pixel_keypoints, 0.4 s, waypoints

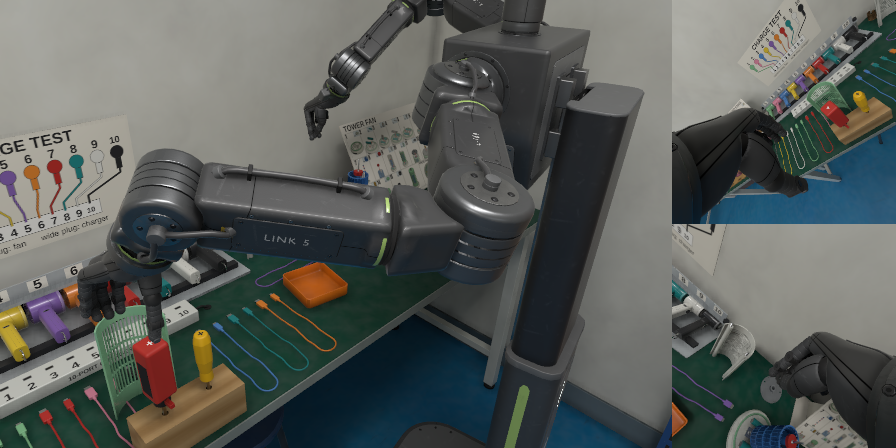R -50 -220 1295, -2 88 48, -72 -35 60, 0, tips 14 42 100, 23 42 106, 4 36 101, -8 35 50, -18 34 46. L -227 107 589, -6 91 41, 79 29 -53, 61, tips 13 -3 104, 18 -76 106, 4 -76 106, -10 -76 102, -23 -75 91. Base. Camera 1582, 2 -88 -48

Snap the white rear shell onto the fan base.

R482293499484367500478364499t497494502i499500500m499506503r500500500l500500500 L294493497326660498283617498t501500500i501500500m500499500r500500500l500498499 B513527540
